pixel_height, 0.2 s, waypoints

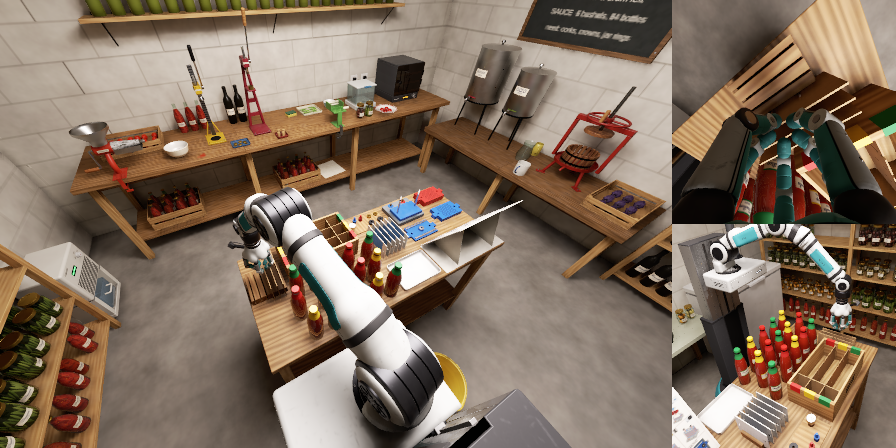R -312 864 594, 0 100 0, 89 0 46, 20, tips 0 -18 147, 18 -6 147, 11 14 146, -11 15 147, -17 -6 147. Base. Camera 1010, 0 72 70, 100 0 0

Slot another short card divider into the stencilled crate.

R262268122t500499500i500500500m500500500r500500500l500500500
